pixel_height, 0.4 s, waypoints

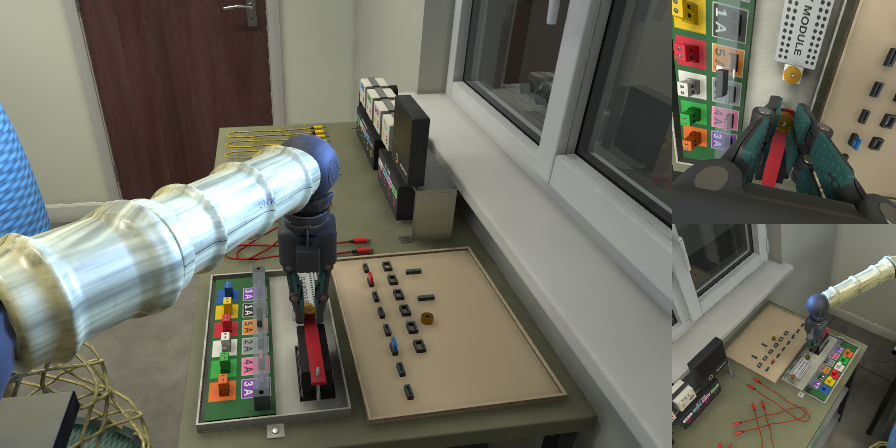R -40 533 649, 0 100 0, 100 0 6, 16. Base. Camera 620, 0 51 86, 100 0 0

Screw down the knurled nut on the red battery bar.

R308303087500594500484 B500500500
